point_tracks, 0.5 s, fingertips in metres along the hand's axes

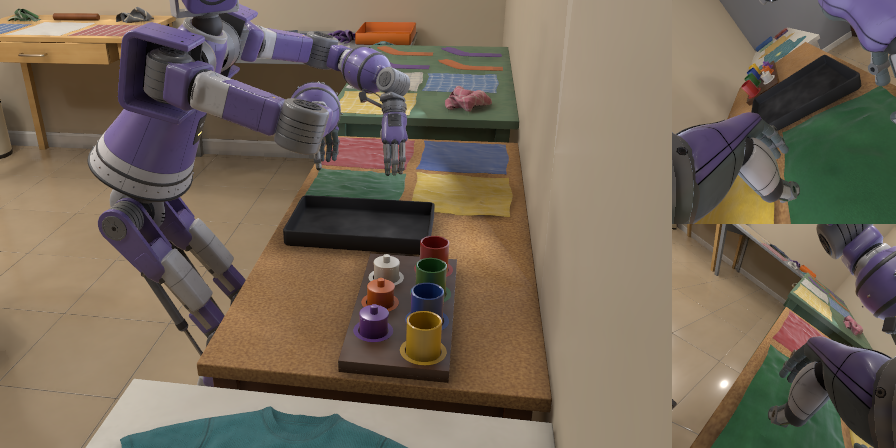R -38 -167 1834, 3 90 43, 22 -43 88, 45, tips 15 17 124, 21 76 126, 4 77 125, -13 77 122. L 140 -151 1829, 2 90 44, 0 -44 90, 45, tips 15 -17 124, 21 -77 125, 4 -77 125, -12 -78 122. Base. Camera 1541, -2 -90 -44
0: (318.9, 115.4, 1.782)
1: (317.4, 164.0, 1.805)
2: (323.4, 155.3, 1.862)
3 thumb: (0.015, 0.017, 0.124)
4 index: (0.021, 0.076, 0.126)
5 middle: (0.004, 0.077, 0.125)
6 ring: (-0.013, 0.077, 0.122)
10: (388.8, 121.1, 1.777)
11: (387.6, 160.8, 1.858)
12: (389.2, 169.8, 1.800)
13 thumb: (0.015, -0.017, 0.124)
14 index: (0.021, -0.077, 0.125)
15 middle: (0.004, -0.077, 0.125)
16 ring: (-0.012, -0.078, 0.122)
base: (0.000, 0.000, 0.000)

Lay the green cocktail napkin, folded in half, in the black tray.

0: (317.6, 127.7, 1.818)
1: (316.7, 175.2, 1.842)
2: (321.7, 166.4, 1.899)
3 thumb: (0.015, 0.016, 0.124)
4 index: (0.021, 0.077, 0.126)
10: (388.6, 131.3, 1.788)
11: (387.5, 170.3, 1.870)
12: (389.1, 179.5, 1.812)
14 index: (0.021, -0.076, 0.125)
